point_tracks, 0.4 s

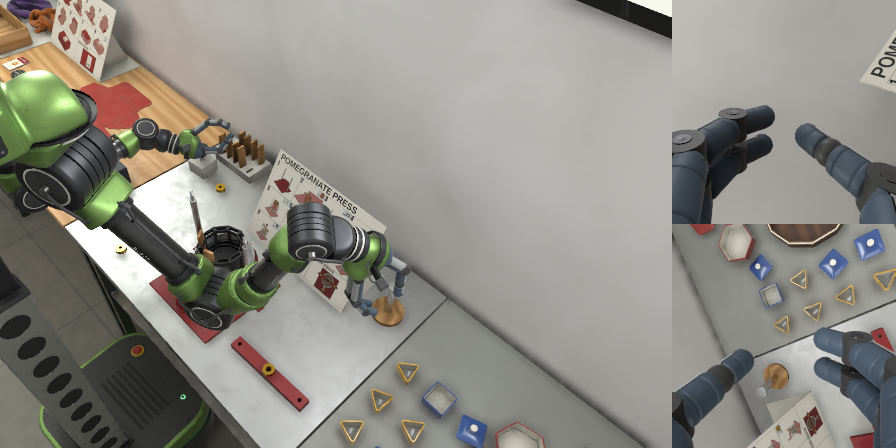R 89 139 971, 30 71 63, -87 47 -11, 42, tips 0 -30 145, 12 29 147, -12 29 146. L -324 -274 1534, 94 -33 -5, 32 87 38, 15, tips 0 17 145, 12 -15 147, -12 -15 147. Base. Camera 1291, 6 -66 -75
0: (365.1, 253.8, 0.895)
1: (396.4, 289.1, 0.974)
2: (367.9, 305.2, 0.967)
3: (0.000, -0.030, 0.145)
4: (0.012, 0.029, 0.147)
5: (-0.012, 0.029, 0.146)
10: (188.0, 144.0, 1.540)
11: (228.0, 135.9, 1.540)
12: (223.3, 125.0, 1.527)
13: (0.000, 0.017, 0.145)
14: (0.012, -0.015, 0.147)
15: (-0.012, -0.015, 0.147)
base: (0.000, 0.000, 0.000)

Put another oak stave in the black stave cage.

0: (364.9, 253.9, 0.895)
1: (396.4, 289.2, 0.974)
2: (367.7, 305.4, 0.967)
3: (0.000, -0.031, 0.145)
10: (193.2, 120.0, 1.590)
11: (231.2, 134.1, 1.628)
12: (232.9, 125.9, 1.603)
